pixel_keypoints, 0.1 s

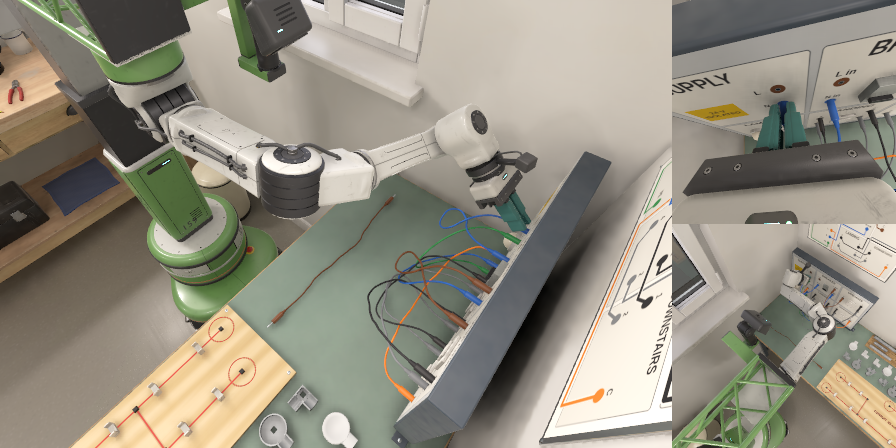R 370 -4 682, 59 77 22, -66 62 -43, 10. Base. Camera 1691, -2 -58 -81

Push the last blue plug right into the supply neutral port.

R652424500686486504677506495 B500500500
